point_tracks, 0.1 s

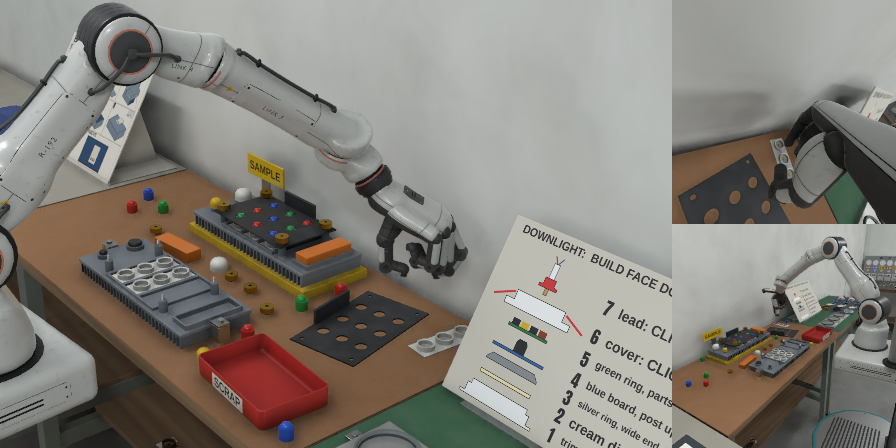R 146 95 1765, 0 91 42, 99 6 -14, 21, tips 24 37 155, 24 96 157, 9 62 106, -14 57 94, -30 55 85. Base. Camera 909, 1 -91 -41
0: (421.2, 214.6, 1.715)
1: (407.1, 276.4, 1.768)
2: (430.4, 278.0, 1.763)
3: (0.024, 0.037, 0.155)
4: (0.024, 0.096, 0.157)
5: (0.009, 0.062, 0.106)
6: (-0.014, 0.057, 0.094)
7: (-0.030, 0.055, 0.085)
base: (0.000, 0.000, 0.000)

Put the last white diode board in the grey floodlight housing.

0: (440.0, 235.7, 1.694)
1: (425.9, 297.3, 1.748)
2: (449.1, 300.5, 1.737)
5: (0.009, 0.062, 0.105)
6: (-0.014, 0.057, 0.093)
7: (-0.030, 0.055, 0.084)
